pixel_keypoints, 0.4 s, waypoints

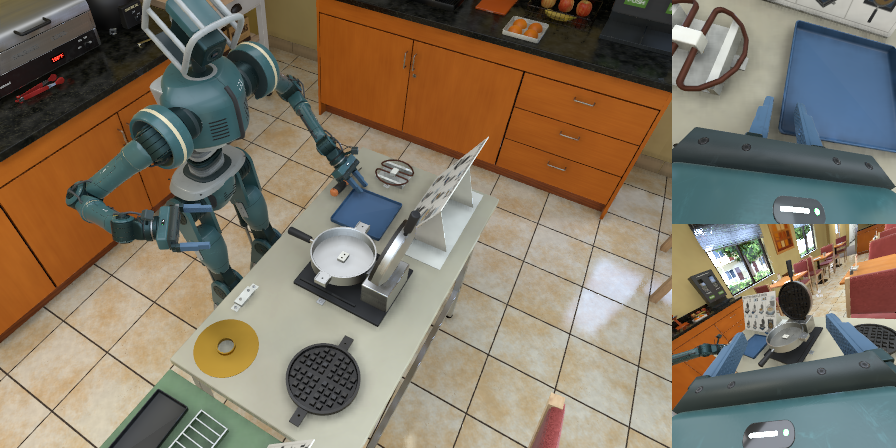R -344 7 1347, 99 -3 13, 10 81 -58, 110. L 99 -141 1940, 65 72 26, -49 65 -57, 30. Base. Camera 1358, 1 -68 -74

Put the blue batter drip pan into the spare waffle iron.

R324504500 L504409500524445504526441496 B500500500
